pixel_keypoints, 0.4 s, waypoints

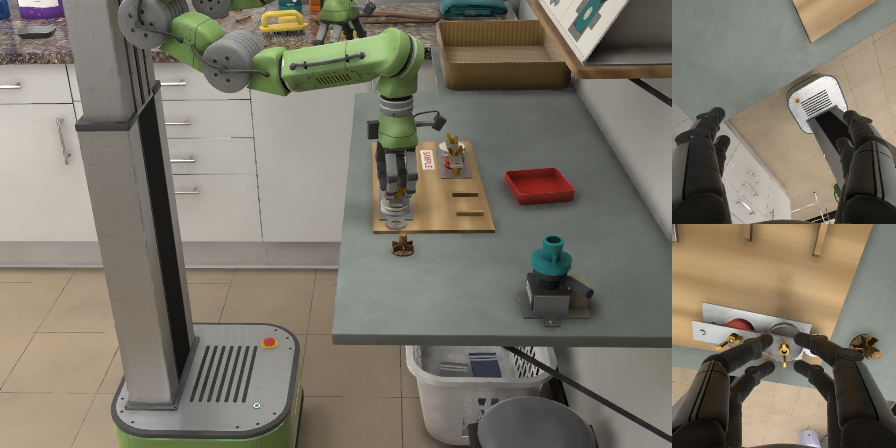R 112 -68 1510, 3 88 48, 18 47 -87, 22, tips 18 -19 146, 18 19 147, -18 19 147, -18 -19 146. L 12 -377 1858, 3 89 46, -57 40 -72, 126, tips 18 74 147, 18 -74 147, -18 -74 147, -18 74 147. Base. Camera 726, -3 -88 -48

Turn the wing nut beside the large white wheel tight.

R559354500557439498560450502t500504500i500494500m500495500r500504500 L503175500 B500500500
